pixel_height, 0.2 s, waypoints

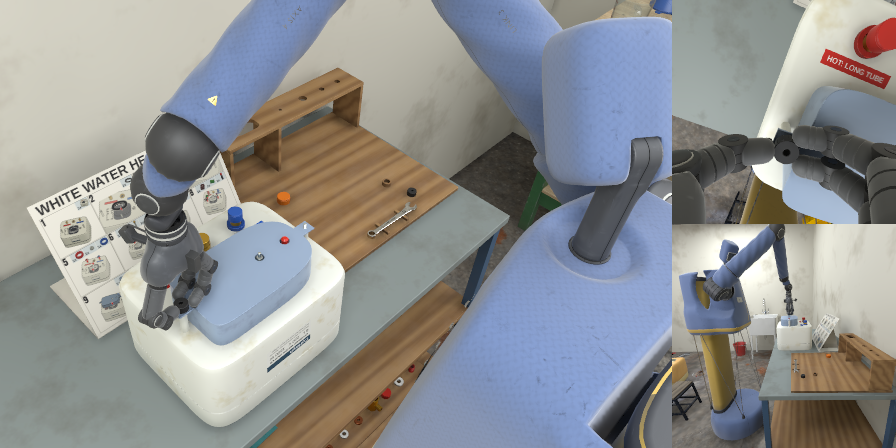R -201 851 656, 0 100 0, 44 0 90, 15, tips 0 -20 158, 15 17 160, -15 19 160. Base. Camera 1113, 5 70 71, 100 -7 0

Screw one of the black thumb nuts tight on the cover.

R179307262500550500485t500504498i500496498m500495498 B500500500
